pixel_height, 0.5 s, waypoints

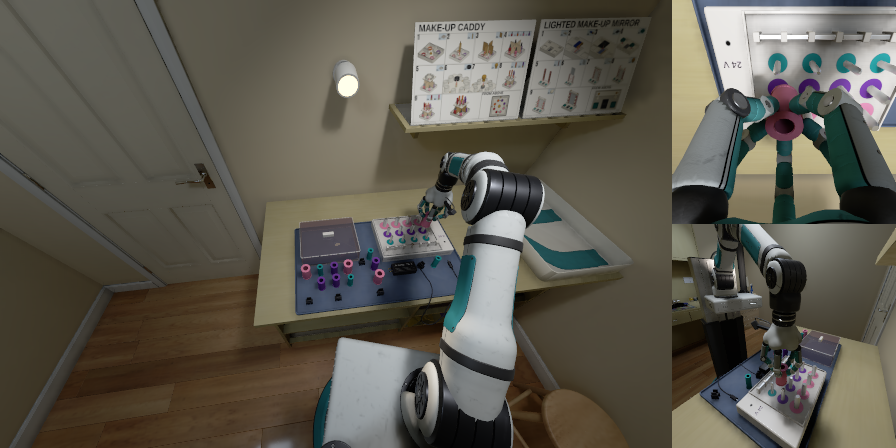R 397 692 642, 0 100 -1, -69 1 73, 32, tips 0 -21 147, 21 -7 146, 15 20 147, -14 21 147, -23 -7 146. Base. Camera 868, 0 76 65, 100 0 0

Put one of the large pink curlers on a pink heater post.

R425203177501500500486t500515492i483506491m486484489r512483489l518504491 B500500500
